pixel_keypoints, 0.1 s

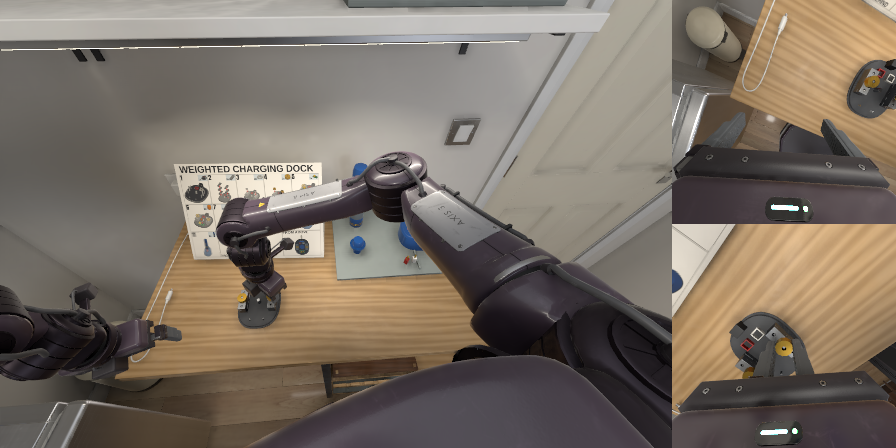R -176 191 659, 0 66 75, 80 45 -40, 23. L -388 251 495, -10 48 87, 92 -30 26, 110. Base. Camera 673, 0 -67 -75

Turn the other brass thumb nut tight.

R424570500433599497435609505 L265679500 B500500500
